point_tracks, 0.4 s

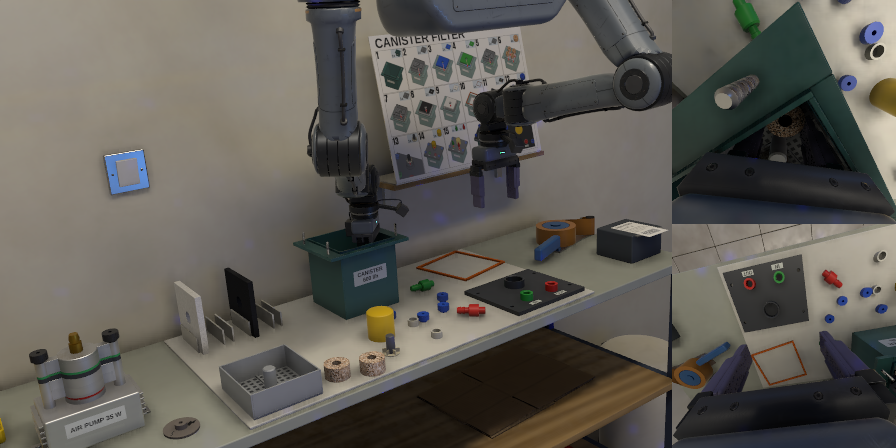R 367 -61 1614, 9 96 27, -85 22 -48, 94. L 78 99 1661, 10 96 27, -22 29 -93, 49. Base. Camera 651, -9 -96 -27
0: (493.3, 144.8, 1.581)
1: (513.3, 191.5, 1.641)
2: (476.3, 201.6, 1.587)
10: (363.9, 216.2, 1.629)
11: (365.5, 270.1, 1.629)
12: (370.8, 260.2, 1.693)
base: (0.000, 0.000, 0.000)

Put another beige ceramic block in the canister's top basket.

0: (493.2, 144.8, 1.581)
1: (513.2, 191.6, 1.641)
2: (476.2, 201.6, 1.587)
10: (364.4, 216.2, 1.628)
11: (365.1, 271.3, 1.622)
12: (371.5, 259.2, 1.700)
